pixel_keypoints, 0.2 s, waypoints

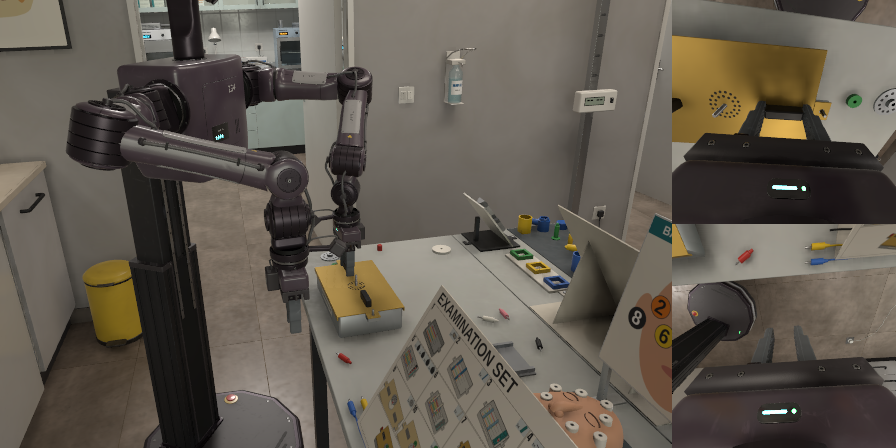R -78 181 1010, 3 92 38, 22 36 -90, 28. L 29 110 1414, 2 92 39, -23 -37 90, 52. Base. Camera 709, -3 -93 -38

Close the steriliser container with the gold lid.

R454557500 L509498500507553497513570504 B500500500
